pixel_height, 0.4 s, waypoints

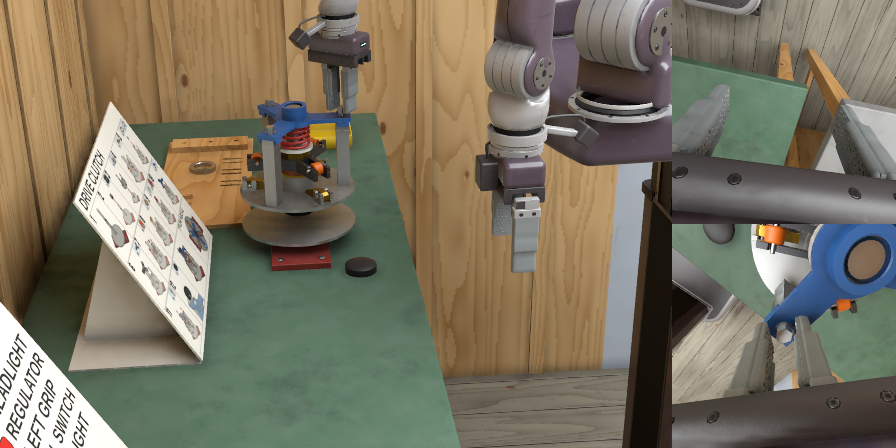R -11 610 1802, 1 100 0, -82 1 57, 23. L 198 606 1237, 0 100 0, 9 0 -100, 94. Base. Camera 856, -1 42 91, 100 3 0

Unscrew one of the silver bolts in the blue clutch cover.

R340102245501536500477 L512242250500500500500
